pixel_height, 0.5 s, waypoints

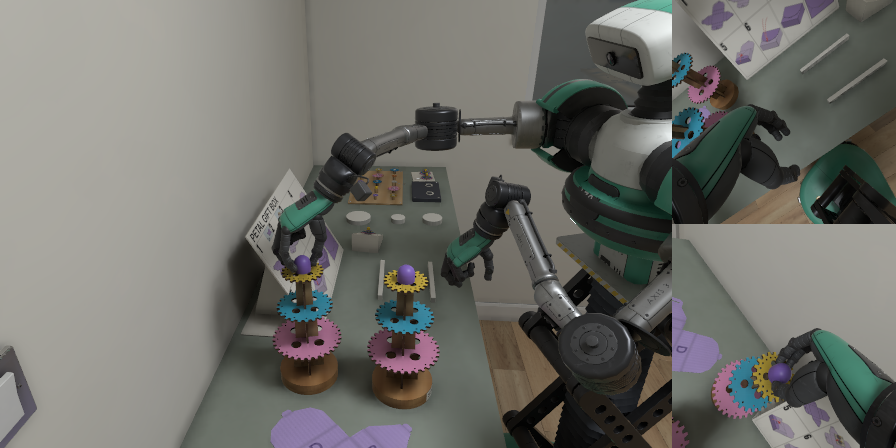R -76 476 808, -1 100 3, -96 0 -27, 23, tips 15 29 124, 24 66 125, 6 66 125, -10 43 57, -22 42 52. L 277 587 914, 32 94 8, 93 -29 -23, 46, tips 15 -16 124, 24 -77 125, 6 -77 125, -10 -40 66, -22 -39 60. Base. Camera 751, -1 44 90, 100 3 0

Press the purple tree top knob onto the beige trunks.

R302266264500500499485t502527490i498487496m500486494r500500499l501500499 L471276164t500500500i500500500m500500500r500500500l500500500 B500500500
